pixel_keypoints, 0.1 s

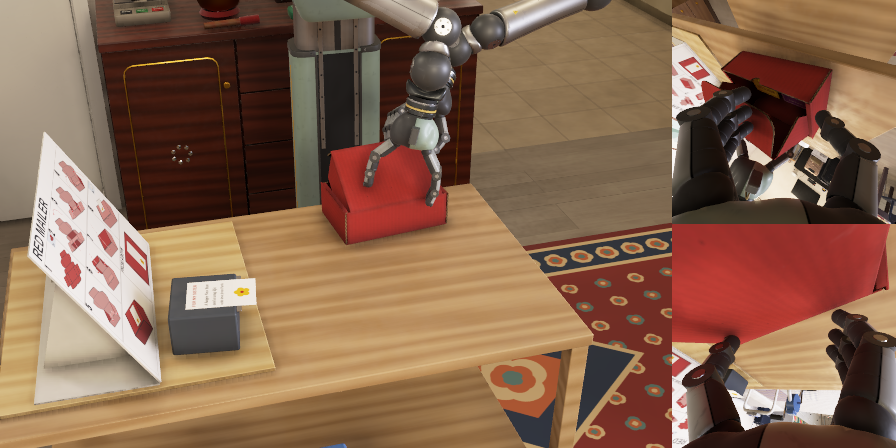R 125 -71 1741, -22 92 33, 97 24 -4, 105, tips 0 -62 144, 23 61 147, 0 60 147, -23 60 147. L 158 -166 1886, -40 90 -16, 87 43 25, 75, tips 0 47 145, 23 -45 146, 0 -46 147, -23 -45 146. Base. Camera 934, -2 -86 -51

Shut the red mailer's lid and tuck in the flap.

R578356500533432500593454500t500500500i500500500m500500500r500500500 L597309500595400501554368500t500500500i500500500m500500500r500500500 B500500500
